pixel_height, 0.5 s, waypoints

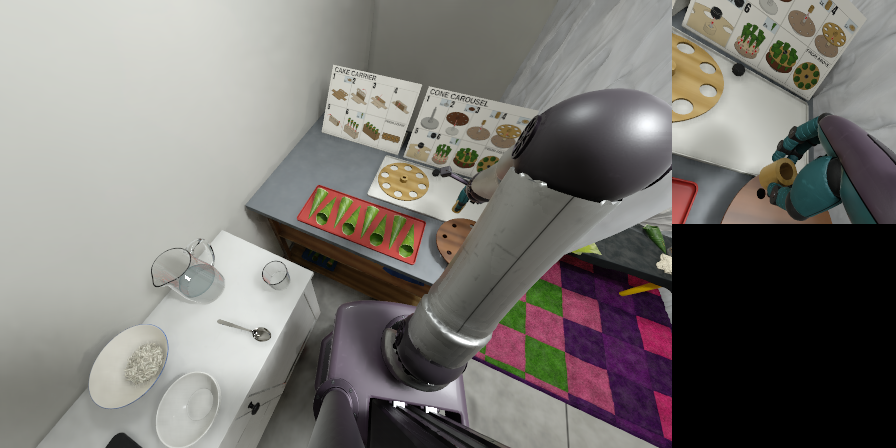R 417 607 455, 0 100 0, 62 -1 78, 21, tips 15 28 124, 24 64 125, 6 65 125, -10 43 56, -22 42 51. Base. Head 8 58. Camera 760, 0 85 53, 100 0 0

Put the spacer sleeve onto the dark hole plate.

R491223183499513500485t502521493i498490497m500490496r500500500l500499501 B500500500
